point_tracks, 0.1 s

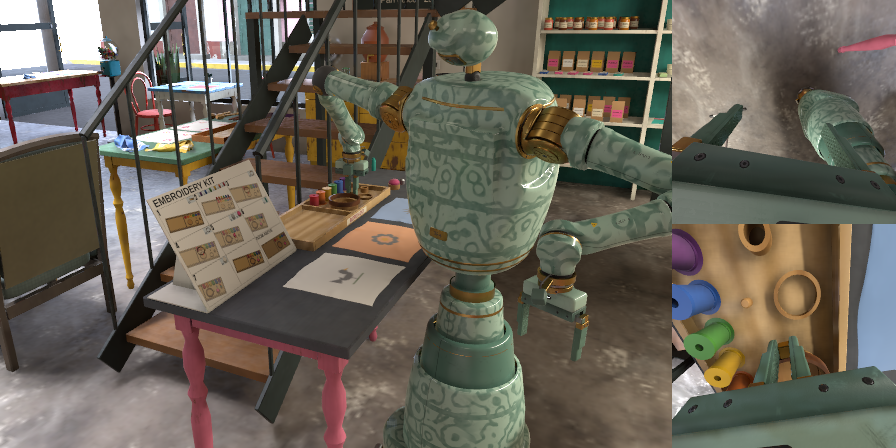R 58 -114 2147, 2 93 35, 91 13 -39, 15. L 422 232 1168, 2 94 35, -61 -26 75, 110. Base. Camera 1520, -2 -94 -35
0: (350.5, 159.9, 2.104)
1: (346.4, 191.3, 2.154)
2: (355.2, 192.4, 2.140)
10: (553.9, 285.4, 1.127)
11: (519.5, 326.9, 1.217)
12: (577.2, 353.9, 1.120)
base: (0.000, 0.000, 0.000)

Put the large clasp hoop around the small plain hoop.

0: (350.5, 160.5, 2.106)
1: (347.0, 192.0, 2.154)
2: (354.5, 192.9, 2.142)
10: (553.9, 285.6, 1.127)
11: (519.5, 327.1, 1.217)
12: (577.2, 354.1, 1.120)
